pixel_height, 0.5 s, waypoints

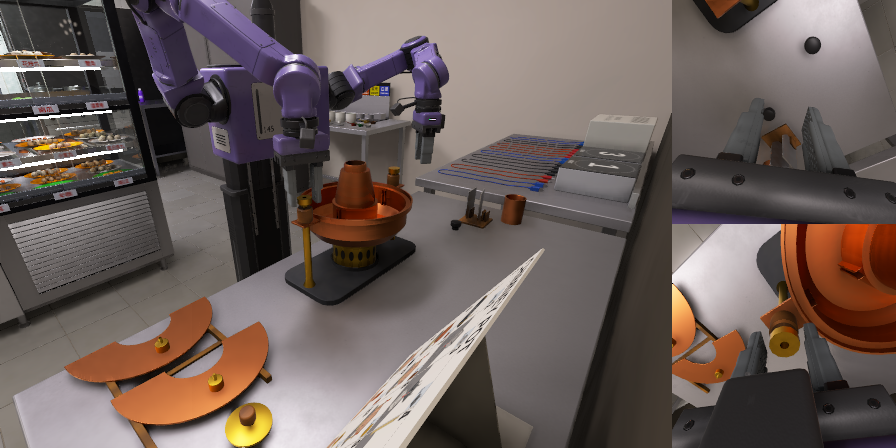R -67 234 645, 0 100 0, 92 0 40, 40. L 238 234 953, 0 100 0, -8 0 100, 40. Base. Camera 455, -1 41 91, 100 2 0

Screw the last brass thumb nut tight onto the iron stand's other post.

R303196221499418500477 L422156221 B500500500
